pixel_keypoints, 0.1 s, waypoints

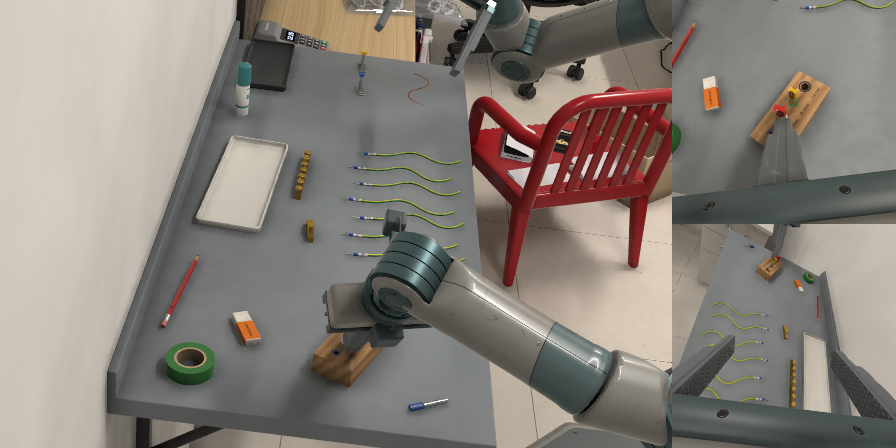R 132 -282 1764, -43 85 -30, -86 -49 -14, 128. L 22 148 1428, -23 37 90, 97 -3 26, 0. Camera 934, 11 -84 -53

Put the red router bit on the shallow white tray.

R612146500622268500542197500 L540630502525671502507673502
